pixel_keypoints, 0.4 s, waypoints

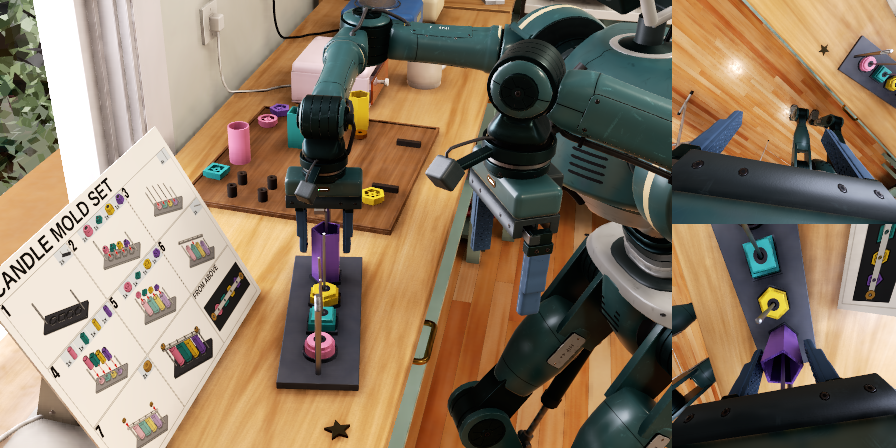R -16 29 1324, 1 86 51, -100 -2 4, 55. L 174 47 899, 0 86 52, -25 -50 83, 110. Base. Camera 786, 0 -86 -51

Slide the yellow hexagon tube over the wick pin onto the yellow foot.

R487387493514494493464492493 L678412500
